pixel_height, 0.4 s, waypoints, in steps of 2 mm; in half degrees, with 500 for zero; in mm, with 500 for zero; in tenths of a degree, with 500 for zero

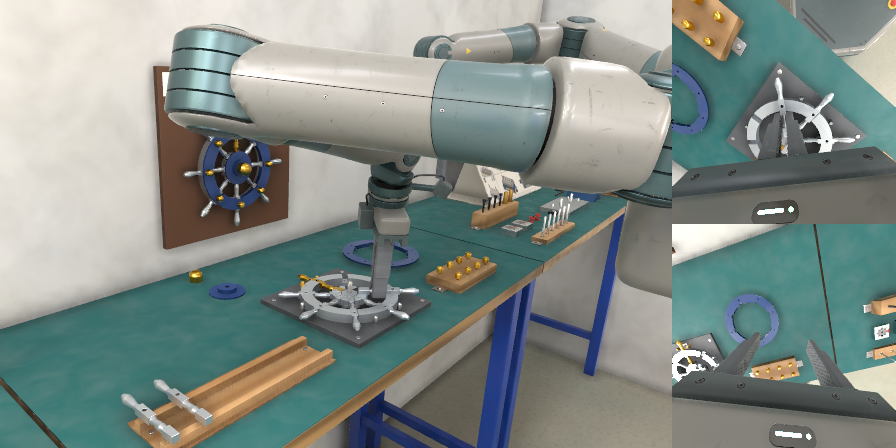R 205 229 1160, 0 100 0, 90 0 43, 87. L 90 371 847, -2 99 17, 10 17 -98, 9. Base. Camera 1186, 1 29 96, 100 -4 0

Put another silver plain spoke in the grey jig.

R422174479500498500500 L377290404485500498491 B500500500
